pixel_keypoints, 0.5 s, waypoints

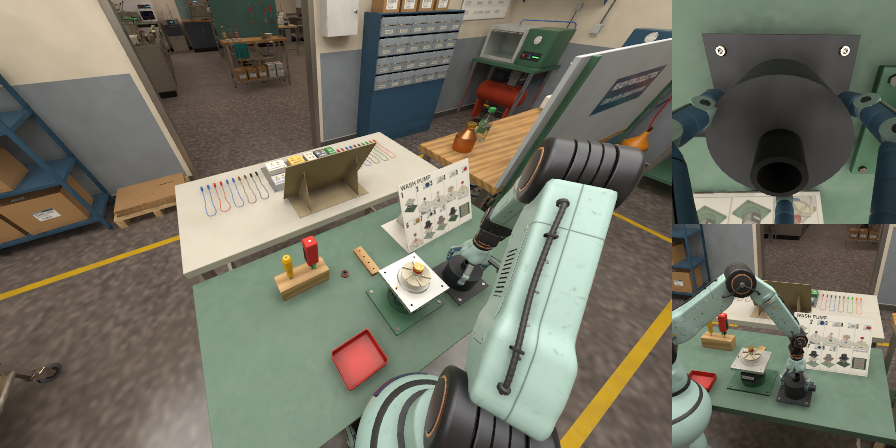R 468 168 824, 0 70 72, -100 -1 1, 106, tips 0 -64 147, 51 29 147, -52 31 147. Base. Camera 790, 0 -69 -72

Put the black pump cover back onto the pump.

R662483307659525330624524330t500529498i461478491m540476491 B500500500
